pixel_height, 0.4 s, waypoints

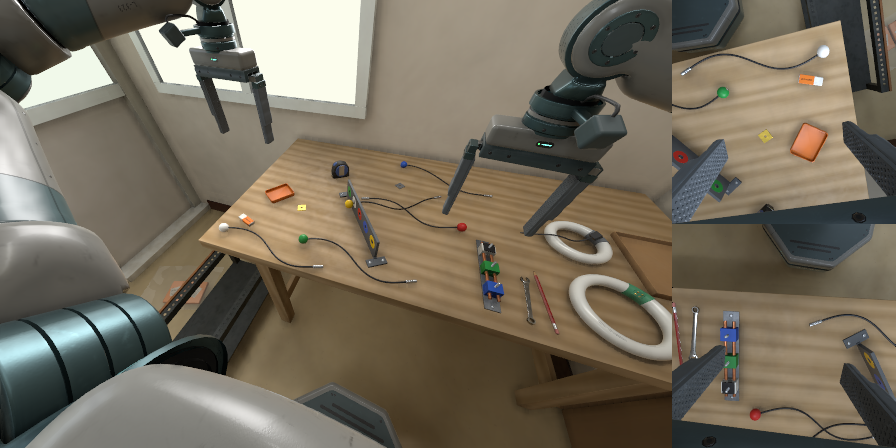R 280 291 296, 0 100 0, -92 0 40, 128. L -225 246 550, 0 100 0, -92 0 40, 128. Camera 557, 0 72 69, 100 0 0

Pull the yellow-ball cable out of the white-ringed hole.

R477215256496506504475 L249134304499493501490
